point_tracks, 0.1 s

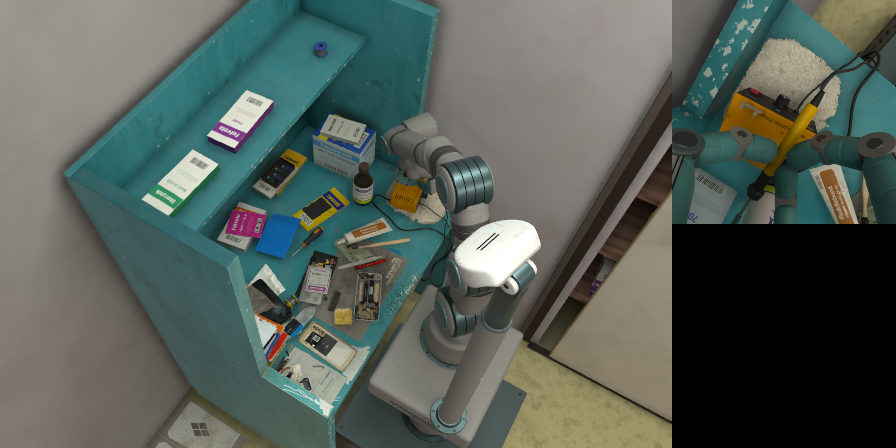R 253 -125 1931, 9 44 89, -43 83 -37, 8, tips 0 -18 160, 9 8 158, -9 7 158. Camera 1677, -1 -54 -84
0: (418.4, 161.4, 1.824)
1: (419.3, 178.5, 1.936)
2: (415.8, 185.9, 1.926)
3: (0.000, -0.018, 0.160)
4: (0.009, 0.008, 0.158)
5: (-0.009, 0.007, 0.158)

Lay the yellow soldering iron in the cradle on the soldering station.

0: (417.6, 154.0, 1.849)
1: (418.2, 171.3, 1.960)
2: (416.0, 176.6, 1.953)
3: (0.000, -0.013, 0.157)
4: (0.007, 0.004, 0.155)
5: (-0.007, 0.004, 0.155)
